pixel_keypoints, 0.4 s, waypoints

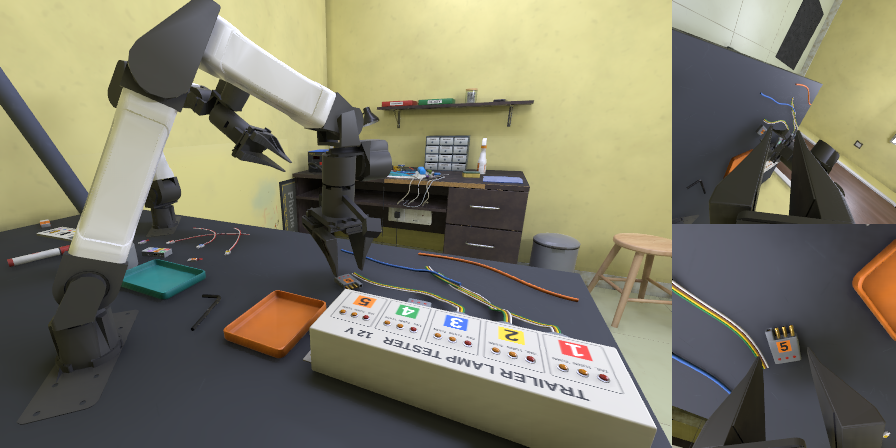R 22 77 570, -2 92 39, -88 17 -45, 49. L -128 -149 791, 75 65 -10, 60 -75 -28, 25. Camera 279, -2 -96 -30

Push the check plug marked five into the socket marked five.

R515489509527575507495588508
